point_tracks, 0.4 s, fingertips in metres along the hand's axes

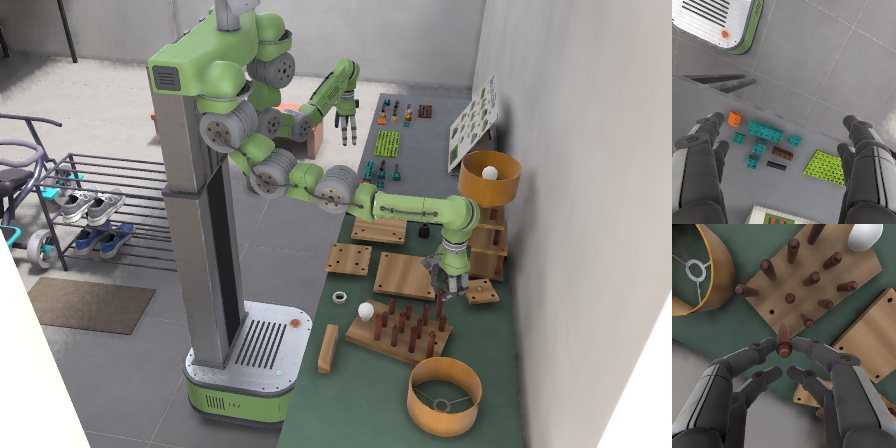R 292 178 1541, -1 81 59, -45 -53 72, 14, tips 18 -14 147, 18 16 147, -18 10 145, -18 -10 145. L 36 -351 2260, -1 80 60, -20 -58 79, 126, tips 18 74 147, 18 -74 147, -18 -74 147, -18 74 147. Base. Camera 1228, 1 -81 -59
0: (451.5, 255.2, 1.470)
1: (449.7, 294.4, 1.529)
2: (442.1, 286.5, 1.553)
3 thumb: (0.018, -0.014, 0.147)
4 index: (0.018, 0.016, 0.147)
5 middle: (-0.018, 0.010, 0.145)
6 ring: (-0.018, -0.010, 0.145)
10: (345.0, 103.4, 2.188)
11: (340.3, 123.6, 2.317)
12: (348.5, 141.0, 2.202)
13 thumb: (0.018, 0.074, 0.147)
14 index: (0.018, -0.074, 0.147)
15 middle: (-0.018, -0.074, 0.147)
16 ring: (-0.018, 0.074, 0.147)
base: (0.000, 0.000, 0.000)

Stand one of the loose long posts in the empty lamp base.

0: (440.7, 226.0, 1.553)
1: (437.6, 262.8, 1.617)
2: (433.4, 258.5, 1.631)
3 thumb: (0.018, -0.009, 0.145)
4 index: (0.018, 0.008, 0.144)
5 middle: (-0.018, 0.008, 0.144)
6 ring: (-0.018, -0.007, 0.144)
10: (345.0, 103.4, 2.190)
11: (340.4, 123.6, 2.318)
12: (348.6, 141.1, 2.203)
